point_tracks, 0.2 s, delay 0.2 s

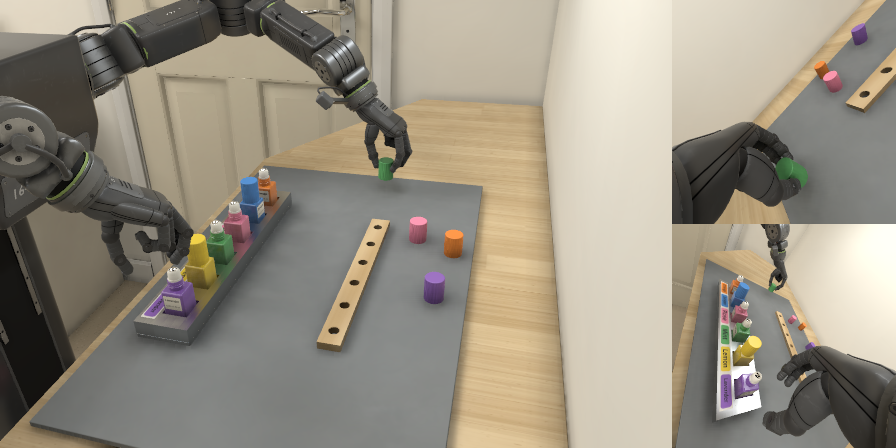R -214 40 663, 2 86 51, 87 -26 41, 40, tips 13 13 104, 20 65 106, 6 66 105, -8 34 56, -18 33 50. L 91 -110 1050, 2 86 51, -92 -18 35, 19, tips 13 -23 104, 20 -55 105, 4 -55 105, -8 -34 52, -18 -33 46. Base. Camera 499, -3 -86 -51
0: (127.8, 162.6, 0.602)
1: (122.4, 265.6, 0.650)
2: (174.7, 250.6, 0.675)
3: (0.013, 0.013, 0.104)
4: (0.020, 0.065, 0.106)
5: (0.006, 0.066, 0.105)
6: (-0.008, 0.034, 0.056)
7: (-0.018, 0.033, 0.050)
10: (386.2, 99.1, 0.989)
11: (374.7, 161.4, 1.057)
12: (395.1, 164.5, 1.043)
13: (0.013, -0.023, 0.104)
14: (0.020, -0.055, 0.105)
15: (0.004, -0.055, 0.105)
16: (-0.008, -0.034, 0.052)
17: (-0.018, -0.033, 0.046)
base: (0.000, 0.000, 0.000)

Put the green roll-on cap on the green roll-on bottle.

0: (127.5, 162.9, 0.602)
1: (122.2, 265.9, 0.650)
2: (174.7, 250.8, 0.675)
4: (0.020, 0.066, 0.106)
6: (-0.008, 0.033, 0.056)
7: (-0.017, 0.033, 0.050)
10: (335.5, 95.5, 0.897)
11: (330.1, 165.2, 0.960)
12: (344.6, 166.0, 0.956)
13: (0.015, -0.045, 0.096)
14: (0.018, -0.043, 0.101)
15: (0.004, -0.043, 0.100)
16: (-0.008, -0.034, 0.049)
17: (-0.018, -0.034, 0.044)
